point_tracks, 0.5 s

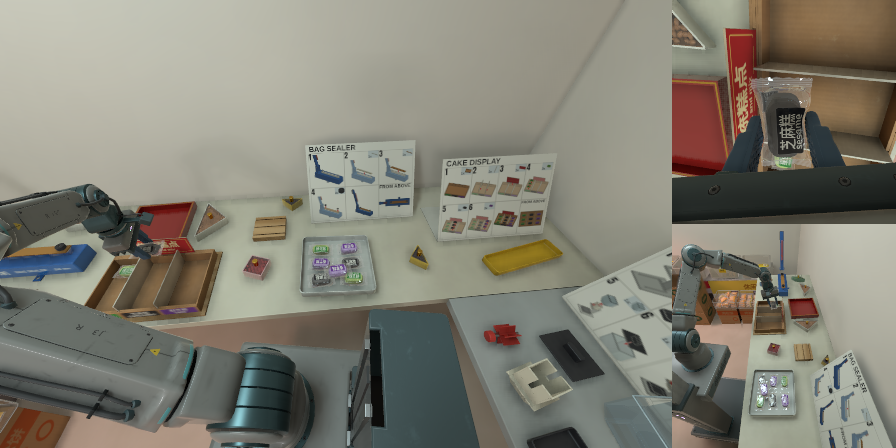R -556 73 730, -2 53 85, 22 83 -51, 38. Base. Head -86 46. Camera 724, 0 -70 -72
0: (115.6, 226.5, 0.629)
1: (146.9, 239.3, 0.745)
2: (143.6, 256.6, 0.715)
base: (0.000, 0.000, 0.000)
head: (-1.498, 0.800)

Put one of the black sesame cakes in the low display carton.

0: (122.2, 239.4, 0.679)
1: (151.6, 248.9, 0.796)
2: (147.5, 265.4, 0.767)
